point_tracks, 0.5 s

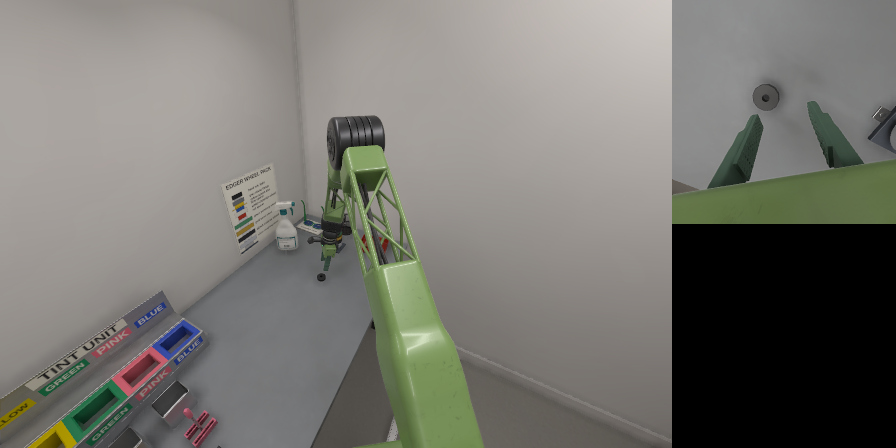R -55 192 1132, -17 84 52, -23 -54 81, 59. Head -7 33. Camera 851, 0 -83 -55
0: (327.1, 243.3, 1.070)
1: (325.0, 269.3, 1.100)
2: (321.9, 258.0, 1.164)
head: (-0.123, 0.584)

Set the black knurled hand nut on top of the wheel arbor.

0: (319.2, 250.7, 1.049)
1: (323.3, 276.1, 1.086)
2: (317.2, 265.0, 1.146)
